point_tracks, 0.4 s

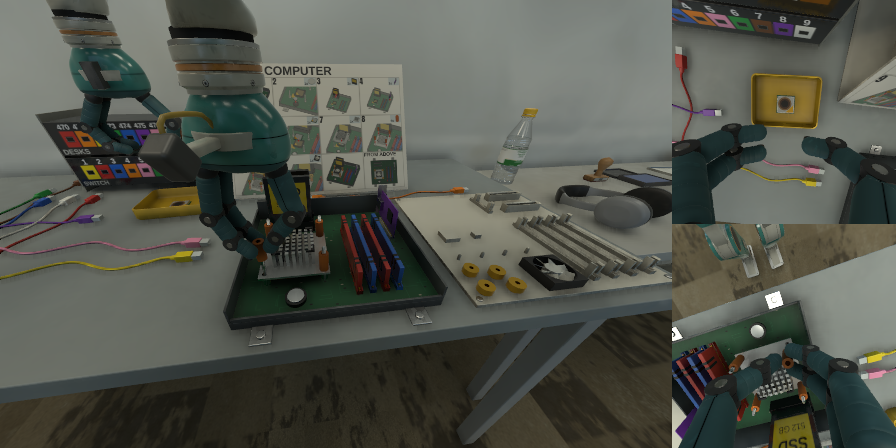R -85 20 255, 0 83 55, -99 -7 10, 2, tips 0 -10 145, 12 9 146, -12 9 147. L -337 -130 402, -3 79 61, 98 -10 17, 33, tips 0 26 130, 12 -24 131, -12 -25 131. Base. Head -8 33. Camera 235, 0 -84 -54
0: (234.4, 127.5, 0.189)
1: (269.9, 241.2, 0.254)
2: (251.1, 239.7, 0.256)
3: (0.000, -0.010, 0.145)
4: (0.012, 0.009, 0.146)
5: (-0.012, 0.009, 0.147)
10: (107.5, 69.6, 0.329)
11: (164.0, 149.7, 0.407)
12: (130.5, 151.1, 0.398)
13: (0.000, 0.026, 0.130)
14: (0.012, -0.024, 0.131)
15: (-0.012, -0.025, 0.131)
base: (0.000, 0.000, 0.000)
head: (-0.141, 0.575)

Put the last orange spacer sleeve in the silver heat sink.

0: (240.5, 153.1, 0.201)
1: (272.5, 255.2, 0.266)
2: (255.2, 253.7, 0.268)
3: (0.000, -0.010, 0.146)
5: (-0.012, 0.009, 0.146)
10: (107.9, 69.7, 0.329)
11: (164.0, 149.8, 0.407)
12: (130.6, 151.2, 0.398)
15: (-0.012, -0.024, 0.131)
